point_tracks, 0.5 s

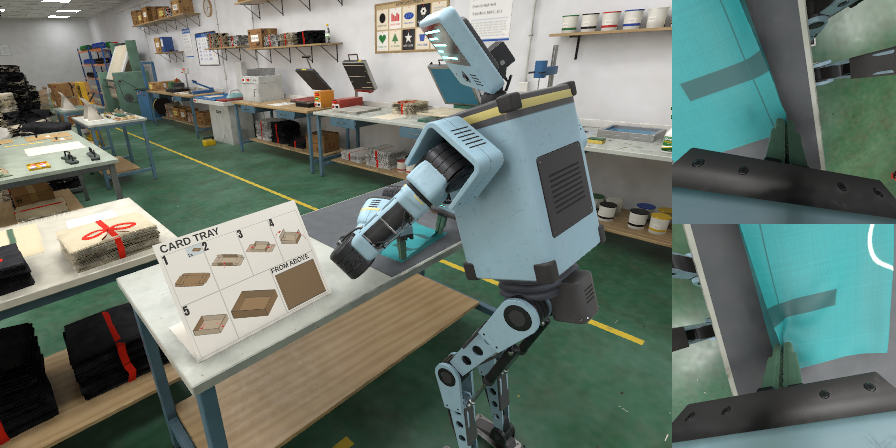R 391 24 1536, -11 90 41, -73 -36 59, 2. L 225 105 1374, 16 93 34, 25 29 -92, 2. Base. Camera 1474, -5 -92 -40
0: (445.5, 200.0, 1.487)
1: (440.9, 230.5, 1.530)
2: (435.9, 228.4, 1.543)
10: (398.0, 221.2, 1.333)
11: (403.0, 255.3, 1.364)
12: (400.4, 253.0, 1.384)
base: (0.000, 0.000, 0.000)

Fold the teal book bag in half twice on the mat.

0: (445.2, 200.3, 1.489)
1: (440.9, 230.7, 1.531)
2: (436.2, 228.9, 1.543)
10: (397.8, 221.2, 1.333)
11: (403.0, 255.5, 1.363)
12: (400.3, 253.0, 1.384)
